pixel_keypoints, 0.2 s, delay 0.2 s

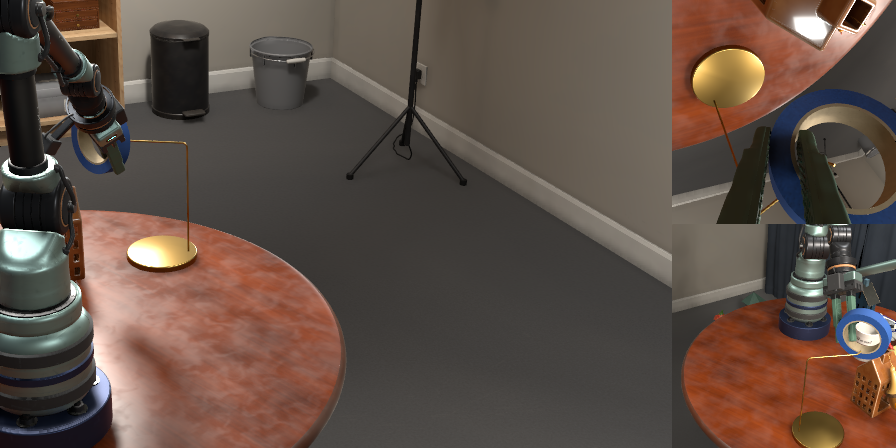R -349 -100 1653, 0 41 91, -62 -71 32, 21. Camera 858, 5 -90 -44

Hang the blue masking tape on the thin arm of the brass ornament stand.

R254371519271418524267402519
